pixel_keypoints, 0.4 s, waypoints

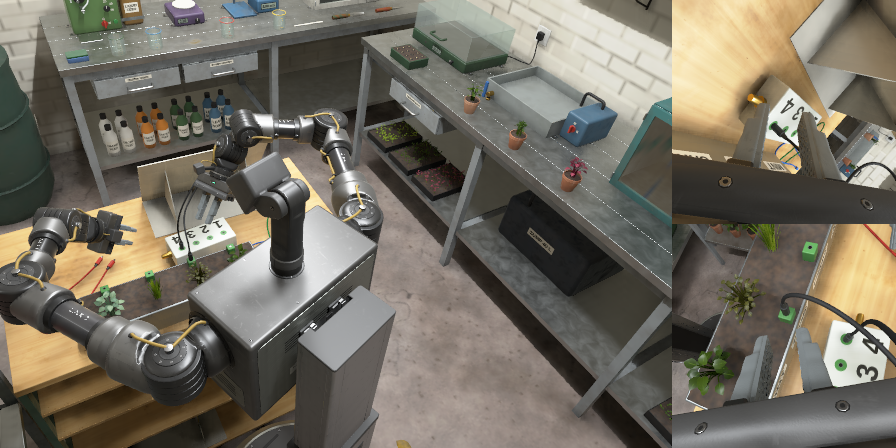R -373 -18 1476, -38 92 11, -86 -40 32, 24. L -598 35 1507, 32 13 94, 30 -95 3, 28. Base. Camera 1257, 7 -72 -69

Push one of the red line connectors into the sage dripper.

R383431499374494500362485500 L247516501283510500273527506 B500500500
